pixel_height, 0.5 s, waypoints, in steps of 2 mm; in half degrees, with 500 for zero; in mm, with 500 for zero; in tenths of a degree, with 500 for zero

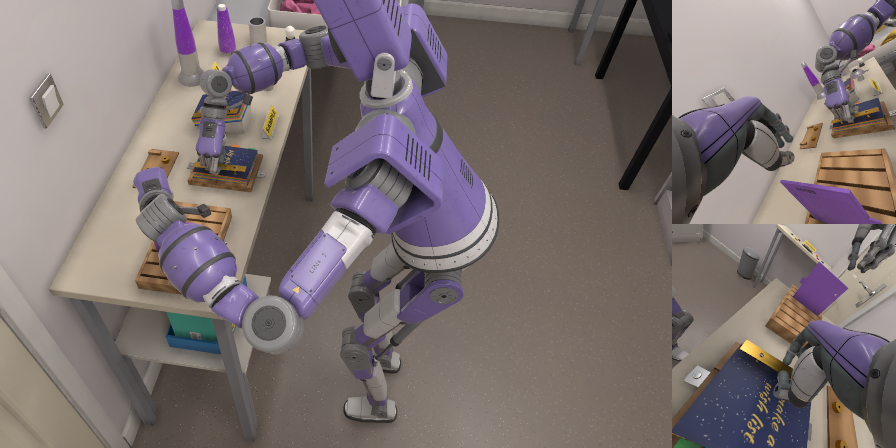R -291 1109 1117, -1 100 0, -17 0 -99, 4, tips 17 33 106, 19 60 108, 6 43 69, -10 41 61. L -365 956 875, -18 89 42, 36 46 -81, 13, tips 15 -33 124, 24 -61 125, 7 -61 125, -10 -40 66. Base. Camera 2012, 1 77 64, 100 -2 0

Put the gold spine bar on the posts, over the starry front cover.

R219171444500500503497t500502498i501496498m500500500r500500500 L160195528t500500500i500500500m500501500r500500500 B500500500
